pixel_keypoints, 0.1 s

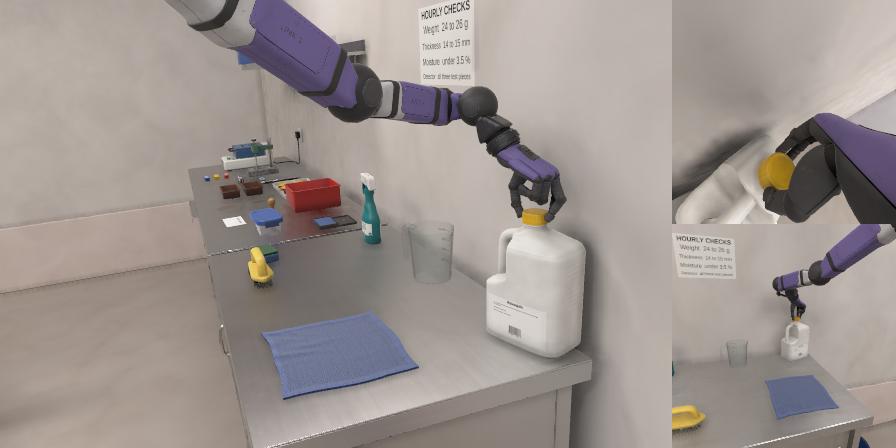R 387 -22 1029, 8 95 29, 77 13 -63, 40, tips 15 17 122, 24 72 123, 6 73 123, -8 29 71, -16 30 61. Base. Camera 579, -8 -95 -29

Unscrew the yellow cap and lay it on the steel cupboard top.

R700390501686480495710483507t502523494i499488498m500488496r500499496l501500499 B500500500
